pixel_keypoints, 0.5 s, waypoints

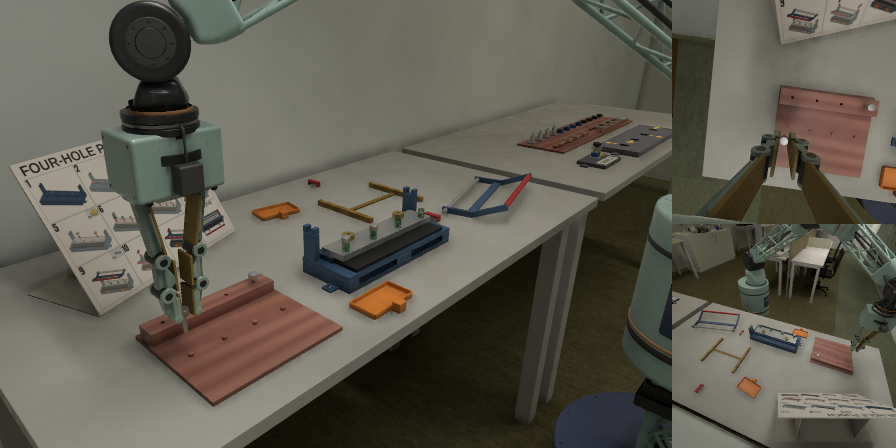R -212 105 728, -1 92 38, 70 -27 66, 15. Base. Camera 486, 0 -92 -39

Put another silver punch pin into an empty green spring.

R450406669445517664459508656
